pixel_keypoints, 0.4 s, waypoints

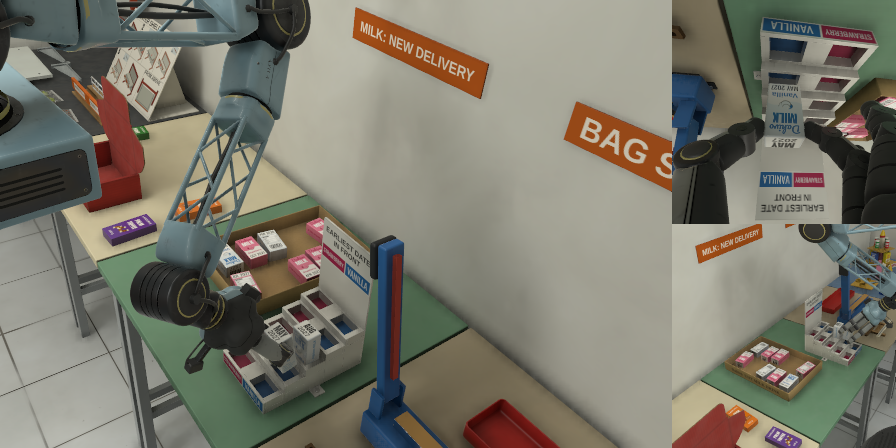R -115 207 1058, 43 39 81, -65 -49 58, 41, tips 0 -33 176, 30 95 176, 0 31 178, -30 95 176. Camera 925, 8 -82 -57

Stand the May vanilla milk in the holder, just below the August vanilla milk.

R397650504444685507429662499t500508498i500500500m500487496r500500500
